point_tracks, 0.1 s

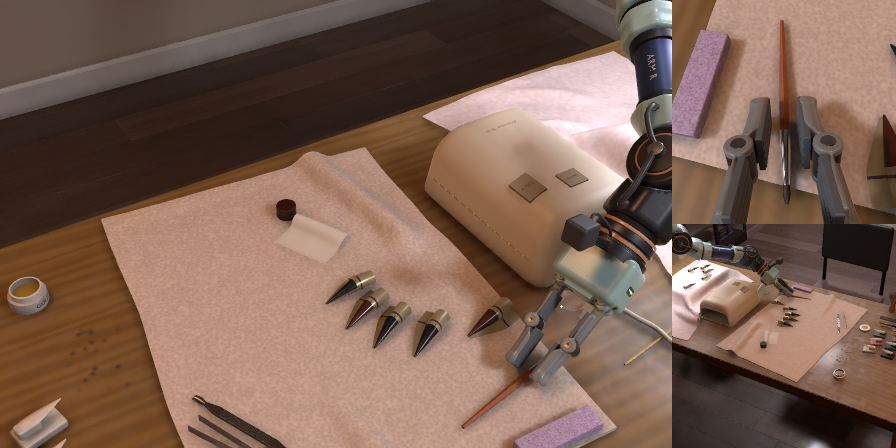R 195 136 813, -59 80 1, -65 -49 58, 18. Base. Camera 650, 0 -77 -64
0: (604.0, 262.8, 0.812)
1: (547.4, 371.6, 0.801)
2: (516.8, 349.1, 0.824)
base: (0.000, 0.000, 0.000)

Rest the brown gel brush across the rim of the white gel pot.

0: (603.2, 264.3, 0.814)
1: (546.9, 372.9, 0.804)
2: (516.4, 350.5, 0.826)
